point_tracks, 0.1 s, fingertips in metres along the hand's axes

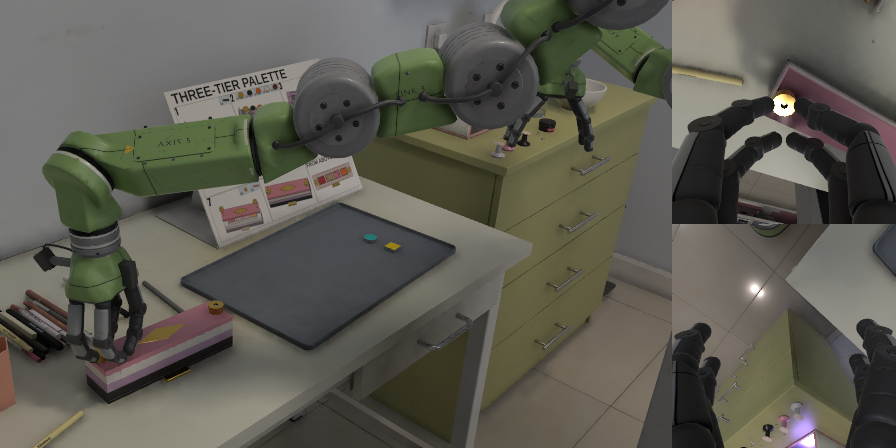R 410 -163 1507, -7 90 44, -100 -5 -4, 126, tips 18 -74 147, 18 74 147, -18 74 147, -18 -74 147. L -295 164 1030, 1 91 42, 30 -40 86, 17, tips 18 16 147, 18 -17 146, -18 -9 145, -18 10 144. Base. Camera 695, 6 -90 -44
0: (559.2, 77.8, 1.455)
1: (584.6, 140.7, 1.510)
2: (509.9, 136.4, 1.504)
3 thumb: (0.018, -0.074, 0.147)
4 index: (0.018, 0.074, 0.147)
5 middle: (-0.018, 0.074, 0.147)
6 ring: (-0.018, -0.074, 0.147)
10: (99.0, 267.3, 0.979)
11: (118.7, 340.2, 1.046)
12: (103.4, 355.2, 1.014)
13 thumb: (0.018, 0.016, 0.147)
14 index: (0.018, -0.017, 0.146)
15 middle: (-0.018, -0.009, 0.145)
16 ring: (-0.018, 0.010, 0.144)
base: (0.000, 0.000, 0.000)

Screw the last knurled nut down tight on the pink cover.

0: (559.3, 77.8, 1.455)
1: (584.6, 140.7, 1.510)
2: (509.9, 136.4, 1.504)
10: (97.5, 268.6, 0.977)
11: (114.7, 346.4, 1.033)
12: (102.4, 353.4, 1.018)
13 thumb: (0.018, 0.002, 0.141)
14 index: (0.018, 0.003, 0.138)
15 middle: (-0.018, 0.005, 0.138)
16 ring: (-0.018, -0.003, 0.138)
